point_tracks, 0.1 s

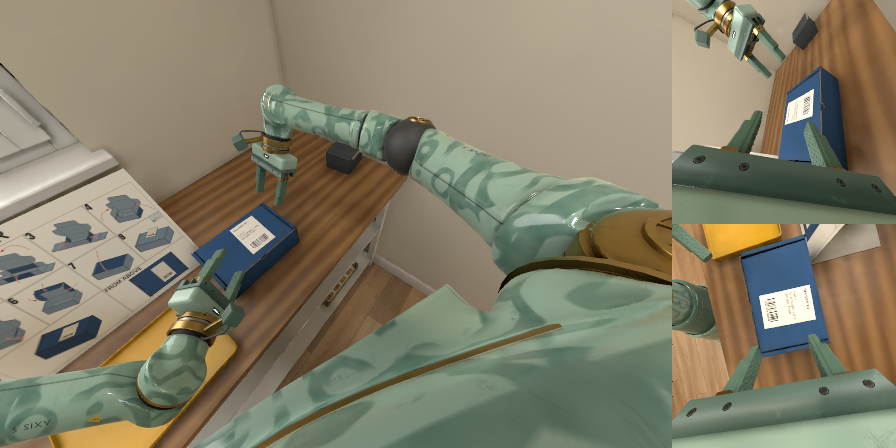R -176 -79 592, -27 80 53, -77 -51 38, 66. L -225 89 471, 3 -61 79, 28 76 58, 59. Base. Camera 1407, 0 -60 -80
0: (274.2, 148.8, 0.528)
1: (279.1, 201.0, 0.575)
2: (258.0, 185.9, 0.608)
10: (199.2, 319.7, 0.377)
11: (238.1, 277.1, 0.495)
12: (216.9, 252.4, 0.448)
base: (0.000, 0.000, 0.000)

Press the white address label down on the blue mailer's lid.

0: (268.1, 157.5, 0.532)
1: (269.8, 205.8, 0.585)
2: (256.3, 195.9, 0.606)
10: (199.1, 319.7, 0.377)
11: (238.0, 277.1, 0.495)
12: (216.8, 252.4, 0.448)
